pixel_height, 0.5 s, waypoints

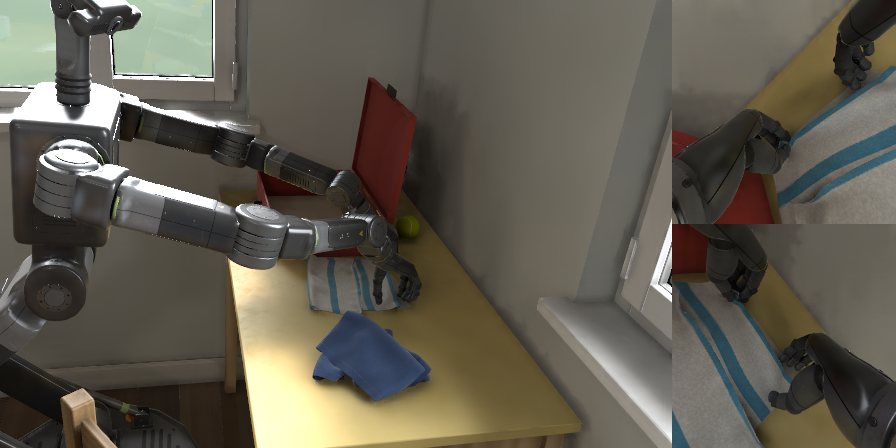R 191 797 1319, 0 100 -1, 85 0 53, 48, tips 15 15 124, 21 78 125, 4 78 125, -13 79 122, -28 80 109. L 176 803 1483, 2 100 0, -100 2 -6, 0, tips 17 -51 119, 24 -60 126, 5 -55 124, -13 -52 122, -28 -54 109. Base. Camera 818, 3 43 90, 100 -8 0

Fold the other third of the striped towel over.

R393296017501500499501t500500500i500500500m500500500r500501500l500500500 L378265010500500501500t503474484i495525489m500510495r500500500l500500500
